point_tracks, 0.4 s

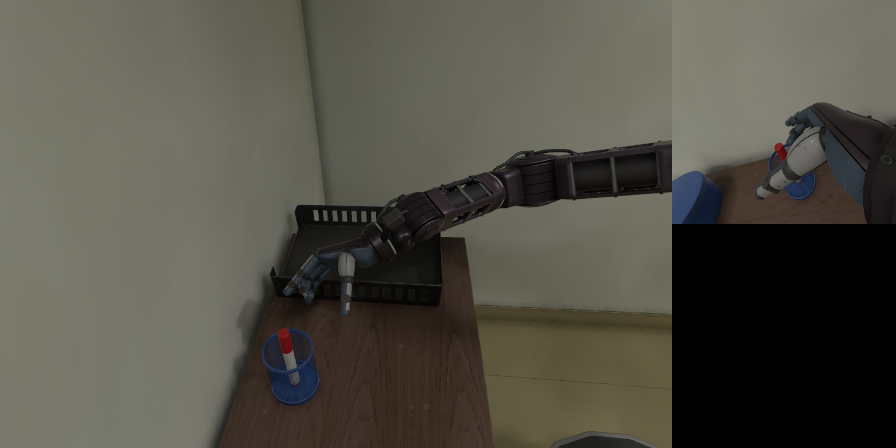R -29 113 646, -38 86 -33, -88 -23 42, 70, tips 13 -10 103, 15 89 104, 4 55 96, -11 62 100, -23 71 91. Camera 1464, -8 -79 -60
0: (345.4, 229.3, 0.686)
1: (341.9, 307.9, 0.627)
2: (290.4, 289.8, 0.665)
3: (0.013, -0.010, 0.103)
4: (0.015, 0.089, 0.104)
5: (0.004, 0.055, 0.096)
6: (-0.011, 0.062, 0.100)
7: (-0.023, 0.071, 0.091)

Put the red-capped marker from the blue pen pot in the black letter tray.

0: (345.4, 229.3, 0.686)
1: (339.1, 306.9, 0.629)
2: (292.9, 290.7, 0.663)
4: (0.014, 0.089, 0.104)
5: (0.005, 0.037, 0.064)
6: (-0.009, 0.034, 0.058)
7: (-0.018, 0.033, 0.052)
